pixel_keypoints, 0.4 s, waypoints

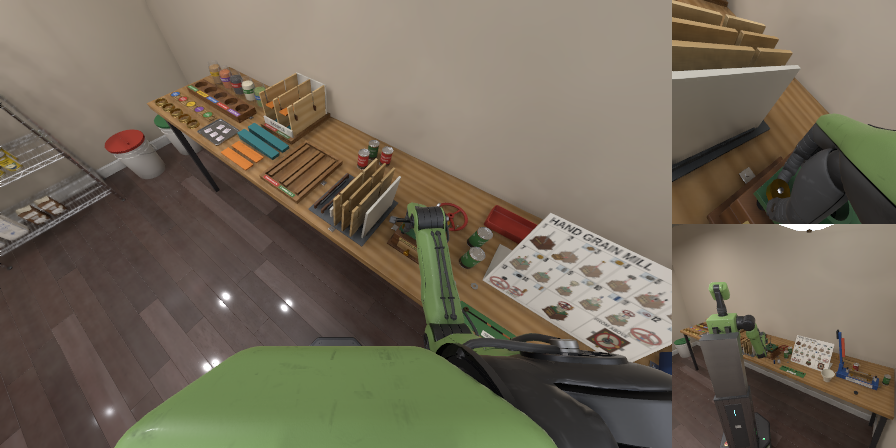R 249 5 791, 0 53 85, 28 -81 51, 8, tips 16 30 124, 16 63 125, 6 44 65, -10 42 57. Base. Head 0 58. Camera 803, 0 -53 -85

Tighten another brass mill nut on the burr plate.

R579470500569508497570494503t499495500i500505500m500500503r500499503
